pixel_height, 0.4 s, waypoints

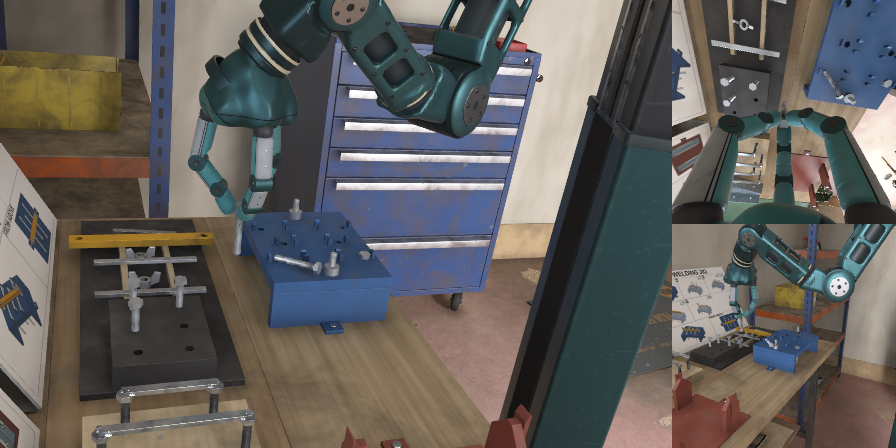R -66 281 671, -1 100 -1, 100 1 -3, 7, tips 0 -12 151, 10 6 151, -10 6 151. Base. Camera 442, 5 40 92, 99 -13 0

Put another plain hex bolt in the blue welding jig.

R332179156500516499493t500514492i483490488m518489488 B500500500
